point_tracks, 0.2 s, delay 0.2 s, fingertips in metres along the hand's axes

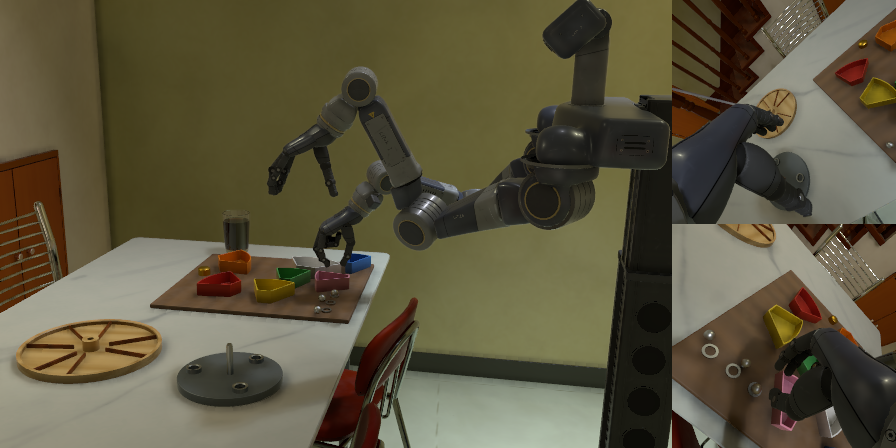R -2 91 1768, -1 97 25, -100 -1 0, 23, tips 16 28 123, 24 66 125, 6 67 124, -10 41 65, -21 39 59. L -62 -70 1449, -1 97 24, 96 7 -25, 96, tips 15 12 123, 21 -106 124, 4 -106 125, -12 -107 122, -28 -104 102. Base. Camera 627, 1 -97 -25
0: (334.6, 212.5, 1.739)
1: (343.1, 260.2, 1.768)
2: (325.3, 260.0, 1.768)
3 thumb: (0.016, 0.028, 0.123)
4 index: (0.024, 0.066, 0.125)
5 middle: (0.006, 0.067, 0.124)
6 ring: (-0.010, 0.041, 0.065)
7 little: (-0.021, 0.039, 0.059)
10: (303.8, 128.4, 1.420)
11: (331.8, 190.0, 1.434)
12: (276.7, 186.6, 1.464)
13 thumb: (0.015, 0.012, 0.123)
14 index: (0.021, -0.106, 0.124)
15 middle: (0.004, -0.106, 0.125)
16 ring: (-0.012, -0.107, 0.122)
17 little: (-0.028, -0.104, 0.102)
base: (0.000, 0.000, 0.000)

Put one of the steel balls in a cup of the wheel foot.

0: (334.6, 229.3, 1.749)
1: (344.1, 276.4, 1.779)
2: (324.1, 276.2, 1.779)
3 thumb: (0.015, 0.025, 0.124)
4 index: (0.024, 0.069, 0.125)
5 middle: (0.006, 0.069, 0.125)
6 ring: (-0.010, 0.040, 0.066)
7 little: (-0.022, 0.039, 0.060)
10: (303.7, 128.5, 1.419)
11: (331.7, 190.1, 1.434)
12: (276.6, 186.6, 1.464)
